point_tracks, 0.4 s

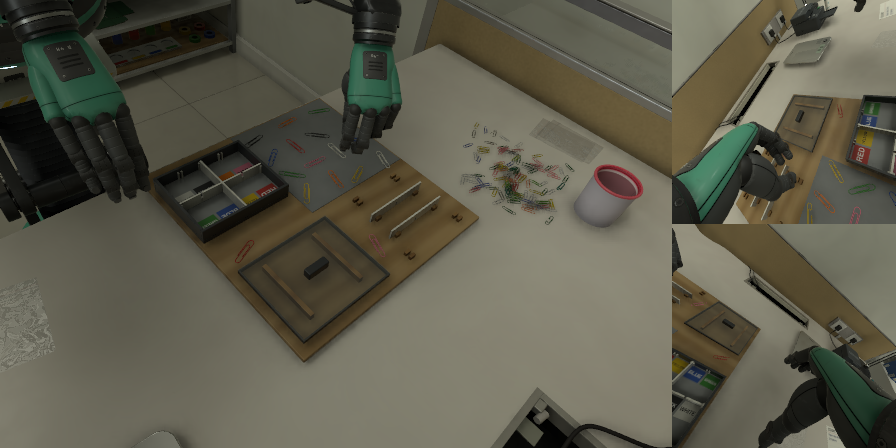R -260 -82 560, -13 64 75, 64 64 -43, 96, tips 15 -12 123, 21 106 124, 4 106 125, -13 107 122, -28 104 102. L 19 -134 725, -19 59 79, -11 -81 58, 17, tips 15 -31 124, 24 -63 125, 6 -63 125, -10 -40 66, -21 -39 59. Camera 609, 13 -64 -75
0: (87.5, 61.7, 0.469)
1: (94.1, 126.4, 0.585)
2: (137.1, 182.6, 0.534)
3: (0.015, -0.012, 0.123)
4: (0.021, 0.106, 0.124)
5: (0.004, 0.106, 0.125)
6: (-0.013, 0.107, 0.122)
7: (-0.028, 0.104, 0.102)
10: (366.6, 69.2, 0.630)
11: (346.3, 127.1, 0.735)
12: (349.2, 143.9, 0.714)
13: (0.015, -0.031, 0.124)
14: (0.024, -0.063, 0.125)
15: (0.006, -0.063, 0.125)
16: (-0.010, -0.040, 0.066)
17: (-0.021, -0.039, 0.059)

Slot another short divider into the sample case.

0: (87.5, 62.1, 0.469)
1: (94.1, 126.7, 0.585)
2: (137.2, 182.9, 0.535)
10: (419.7, 92.4, 0.679)
11: (392.2, 148.0, 0.778)
12: (406.2, 161.7, 0.761)
